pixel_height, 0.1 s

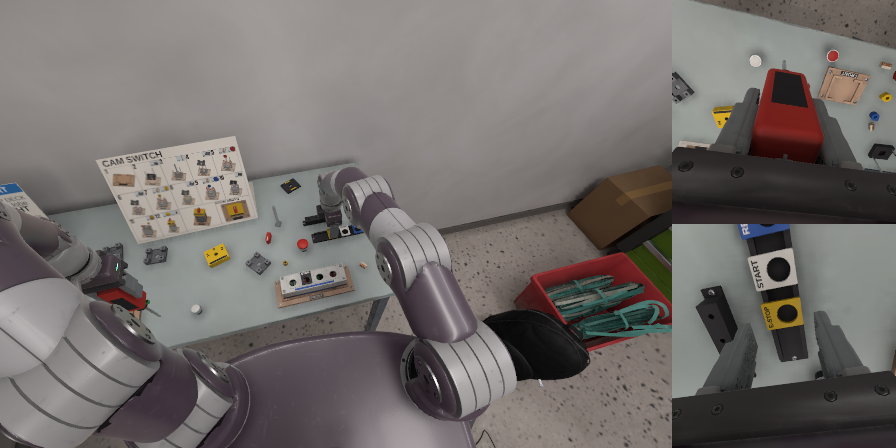R -13 836 564, 0 100 1, 23 1 -97, 56. L -467 617 238, 0 100 1, -96 0 -26, 46. Base. Camera 891, 0 82 57, 100 0 0

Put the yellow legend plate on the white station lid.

R331229033500500500500 L122292274500500500490 B500500500
